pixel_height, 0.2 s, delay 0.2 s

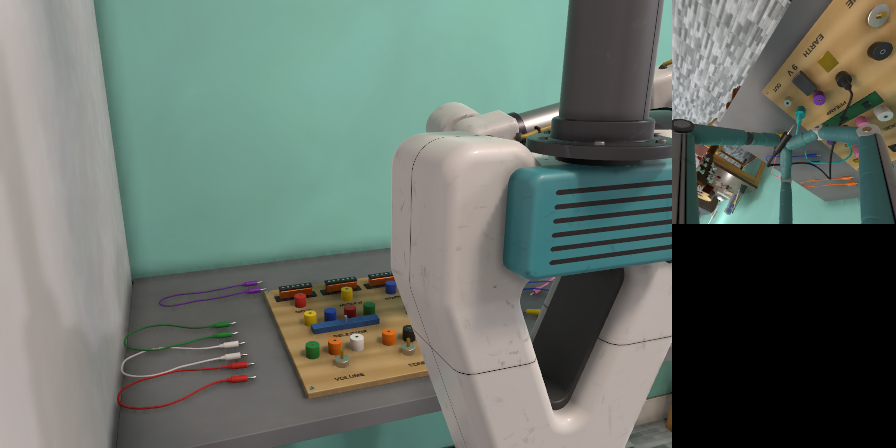R 289 389 877, 37 91 19, -49 1 87, 5, tips 0 -11 164, 4 6 164, -5 6 164. Base. Camera 516, 0 31 95, 100 1 0

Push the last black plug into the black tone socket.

R450278124514528466495t500513494i488490491m513490490 B500500500
